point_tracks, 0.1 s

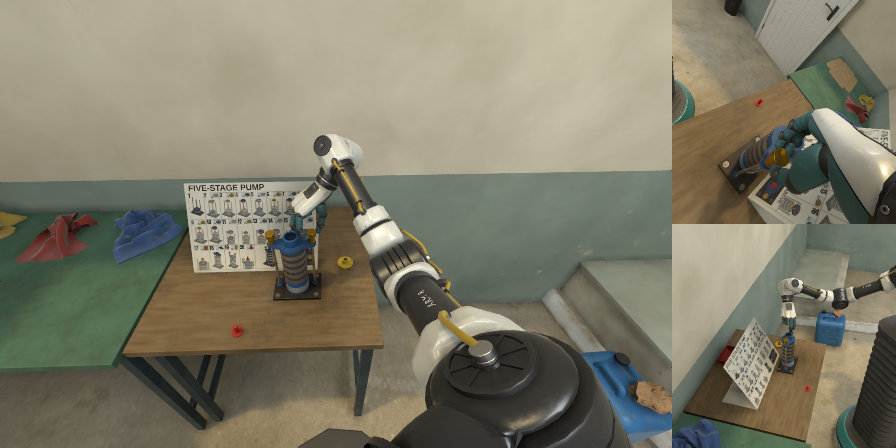R -68 20 758, 0 76 65, -91 28 -32, 21, tips 15 28 124, 24 64 125, 6 64 125, -10 43 56, -22 42 51. Base. Head -42 41. Camera 756, 0 -76 -65
0: (307.0, 193.7, 0.679)
1: (317.0, 228.3, 0.764)
2: (302.9, 232.6, 0.751)
3: (0.015, 0.028, 0.124)
4: (0.024, 0.064, 0.125)
5: (0.006, 0.064, 0.125)
6: (-0.010, 0.043, 0.056)
7: (-0.022, 0.042, 0.051)
base: (0.000, 0.000, 0.000)
head: (-0.728, 0.709)

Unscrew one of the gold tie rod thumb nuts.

0: (306.5, 193.8, 0.680)
1: (317.9, 229.3, 0.762)
2: (301.1, 231.7, 0.755)
3: (0.016, 0.026, 0.124)
4: (0.023, 0.068, 0.125)
5: (0.006, 0.068, 0.125)
6: (-0.010, 0.042, 0.056)
7: (-0.021, 0.041, 0.051)
